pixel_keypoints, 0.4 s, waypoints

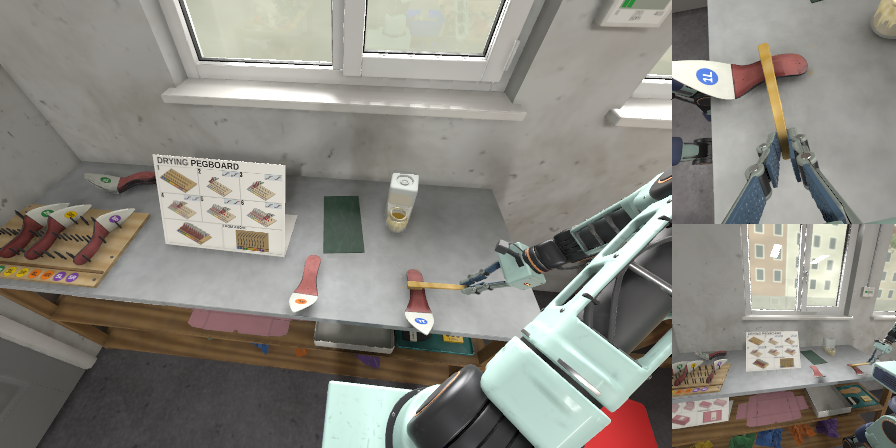R 382 179 788, -48 49 73, 7 -80 59, 13. Base. Head 6 49. Camera 762, 0 -66 -75

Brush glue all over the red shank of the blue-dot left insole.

R673569503635598506633586499 B500500500 E499500
